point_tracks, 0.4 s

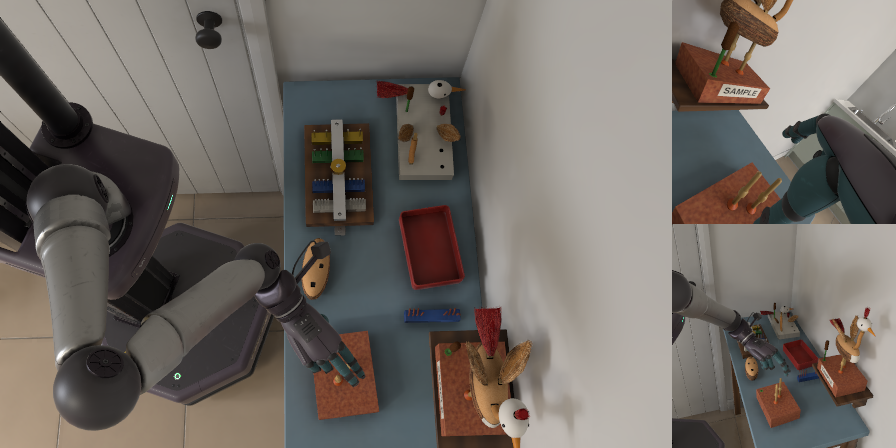R 5 233 1172, 29 51 81, 56 60 -58, 96, tips 15 -11 123, 23 104 125, 6 106 126, -10 40 66, -21 39 60. Base. Camera 2178, 0 -31 -95
0: (316.9, 327.2, 1.075)
1: (320.3, 330.1, 1.205)
2: (356.2, 376.1, 1.139)
3: (0.015, -0.011, 0.123)
4: (0.023, 0.104, 0.125)
5: (0.006, 0.106, 0.126)
6: (-0.010, 0.040, 0.066)
7: (-0.021, 0.039, 0.060)
base: (0.000, 0.000, 0.000)

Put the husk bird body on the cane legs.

0: (314.2, 316.1, 1.093)
1: (316.6, 320.1, 1.220)
2: (351.5, 354.7, 1.171)
3: (0.015, 0.003, 0.125)
4: (0.024, 0.093, 0.125)
5: (0.006, 0.094, 0.125)
